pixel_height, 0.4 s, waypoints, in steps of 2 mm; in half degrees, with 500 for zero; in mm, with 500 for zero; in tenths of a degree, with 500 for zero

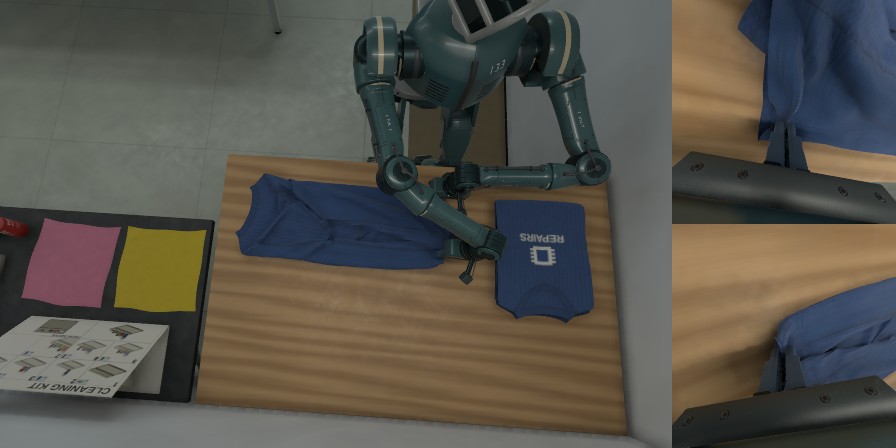R 306 1199 174, -37 93 2, -93 -37 7, 7. L 303 1213 354, -15 99 1, -99 -15 6, 2. Base. Camera 2018, -1 98 22, 100 1 0

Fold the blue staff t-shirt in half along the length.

R441253410500500500499 L439196405500500501543 B500500500
